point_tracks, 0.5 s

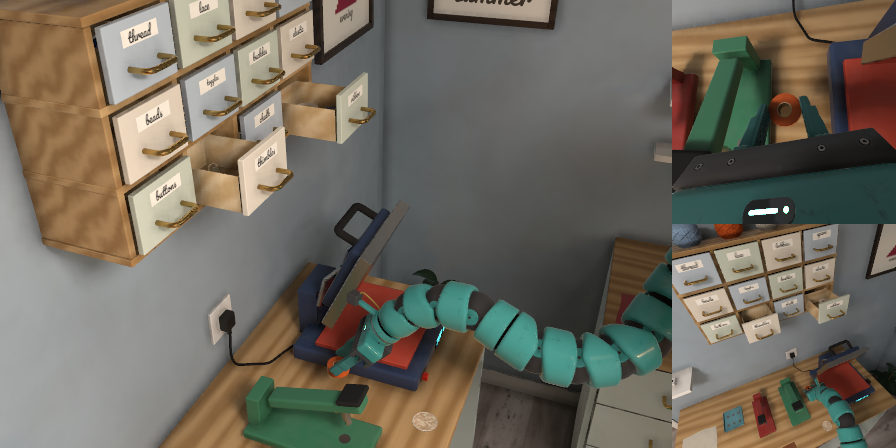R 8 282 1411, -64 57 52, 23 -50 83, 43. Camera 1944, -2 -86 -51
0: (377.8, 331.3, 1.348)
1: (335.5, 370.2, 1.384)
2: (342.3, 349.8, 1.437)

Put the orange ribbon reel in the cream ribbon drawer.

0: (378.4, 319.2, 1.333)
1: (335.9, 357.3, 1.372)
2: (341.9, 339.8, 1.418)
